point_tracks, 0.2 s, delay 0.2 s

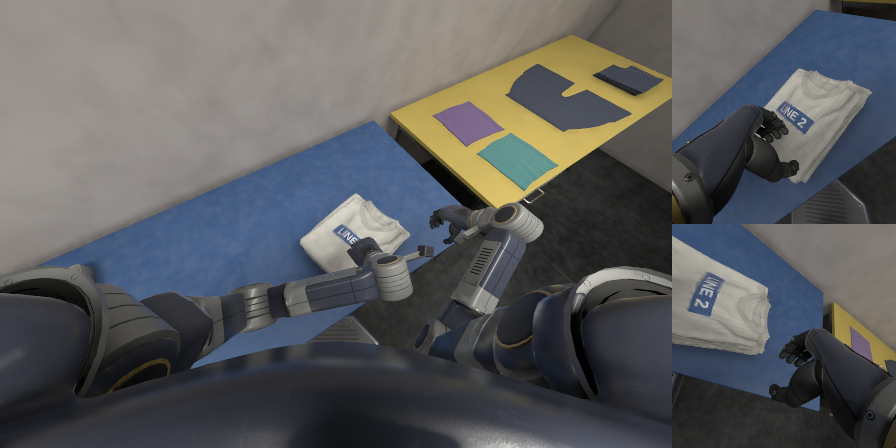R 324 27 694, 4 54 84, -37 -78 51, 45, tips 15 17 124, 21 77 125, 4 76 125, -12 77 122, -27 80 109. L 101 108 655, 13 50 86, 38 78 -50, 45, tips 15 -17 125, 21 -77 125, 4 -77 125, -12 -78 122, -27 -79 109. Base. Head 0 62. Camera 860, 0 -47 -88
0: (455.8, 208.8, 0.593)
1: (446.0, 240.2, 0.677)
2: (433.4, 223.7, 0.710)
3: (0.015, 0.017, 0.124)
4: (0.021, 0.077, 0.125)
5: (0.004, 0.076, 0.125)
6: (-0.012, 0.077, 0.122)
7: (-0.027, 0.080, 0.109)
10: (369.8, 242.6, 0.551)
11: (374.7, 269.7, 0.638)
12: (364.6, 250.6, 0.671)
13: (0.015, -0.017, 0.125)
14: (0.021, -0.077, 0.125)
15: (0.004, -0.077, 0.125)
16: (-0.012, -0.078, 0.122)
17: (-0.027, -0.079, 0.109)
base: (0.000, 0.000, 0.000)
head: (0.001, 1.082)

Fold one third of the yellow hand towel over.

0: (455.7, 209.0, 0.592)
1: (446.0, 240.4, 0.677)
2: (433.3, 223.8, 0.710)
6: (-0.012, 0.077, 0.121)
10: (369.9, 242.7, 0.551)
11: (374.8, 269.8, 0.638)
12: (364.7, 250.6, 0.671)
14: (0.021, -0.077, 0.126)
base: (-0.042, 0.043, 0.247)
head: (0.001, 1.080)
